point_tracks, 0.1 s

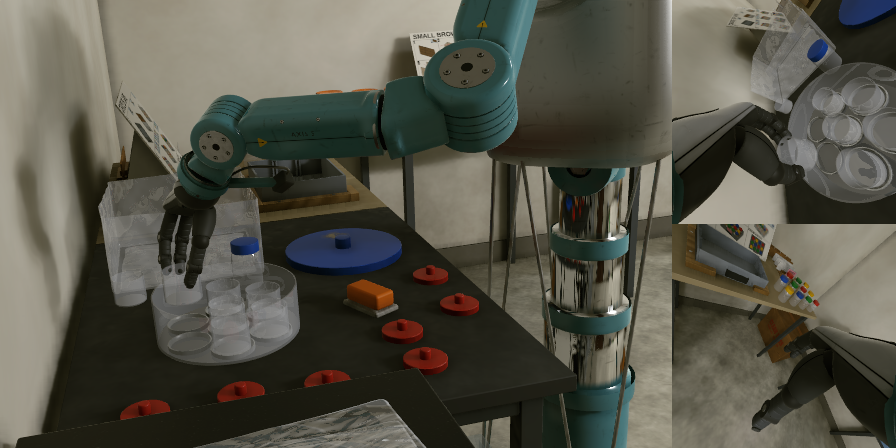R 382 -265 1794, 6 95 31, -83 -12 55, 96, tips 15 -12 123, 21 106 124, 4 106 125. L -203 61 994, -17 97 16, 53 22 -82, 43, tips 15 -17 125, 24 -75 125, 6 -75 125. Base. Camera 1262, -6 -95 -31
0: (495.9, 59.8, 1.757)
1: (519.4, 112.2, 1.762)
2: (473.2, 110.3, 1.825)
3: (0.015, -0.012, 0.123)
4: (0.021, 0.106, 0.124)
5: (0.004, 0.106, 0.125)
10: (193.7, 179.7, 0.975)
11: (189.6, 276.0, 0.968)
12: (172.0, 262.8, 1.020)
13: (0.015, -0.017, 0.125)
14: (0.024, -0.075, 0.125)
15: (0.006, -0.075, 0.125)
base: (0.000, 0.000, 0.000)

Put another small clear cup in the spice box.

10: (195.9, 197.5, 0.983)
11: (189.8, 291.6, 0.982)
12: (176.2, 280.9, 1.021)
13: (0.016, -0.027, 0.123)
14: (0.024, -0.070, 0.125)
15: (0.006, -0.070, 0.124)
